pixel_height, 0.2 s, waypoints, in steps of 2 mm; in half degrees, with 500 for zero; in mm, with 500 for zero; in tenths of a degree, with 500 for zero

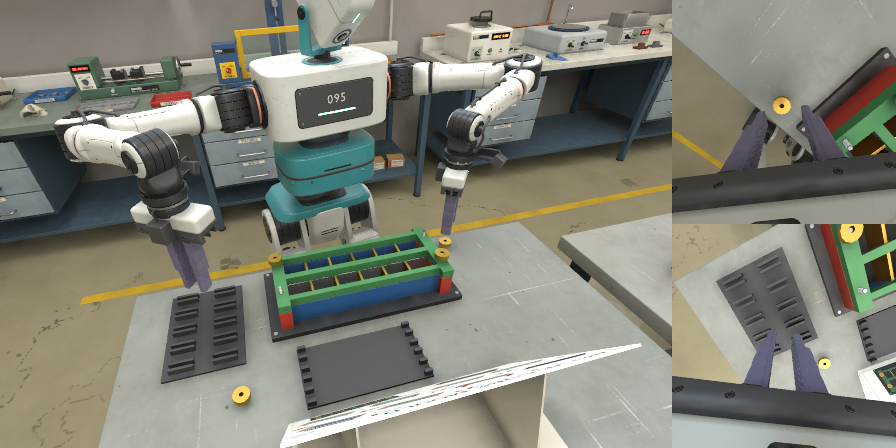R -280 482 496, 0 100 -1, 95 -1 -32, 23. L 263 566 767, 0 100 0, -40 0 -92, 50. Base. Camera 1464, -3 59 81, 100 4 0

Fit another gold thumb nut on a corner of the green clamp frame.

R196281491500500500500 L446229436500497500500 B500500500
